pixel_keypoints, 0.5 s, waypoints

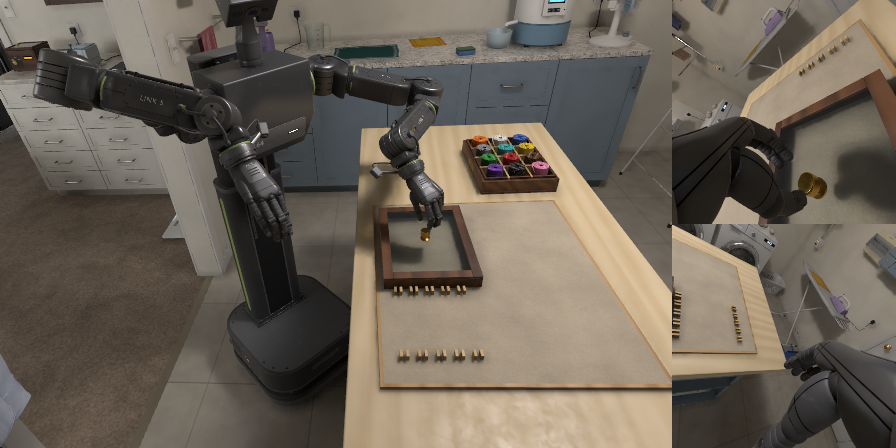R -118 -7 797, 7 81 59, 65 41 -64, 81, tips 13 -10 103, 18 89 104, 3 90 105, -11 90 102, -24 88 86. L 219 -8 1054, 21 81 55, -46 -41 78, 32, tips 13 -17 104, 20 -61 105, 5 -61 105, -8 -33 55, -18 -33 50. Base. Camera 723, -7 -81 -59

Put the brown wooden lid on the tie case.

R424406500 L582442516581496518595512513t500500500i500500500m500500500r500500500l500500500 B500500500
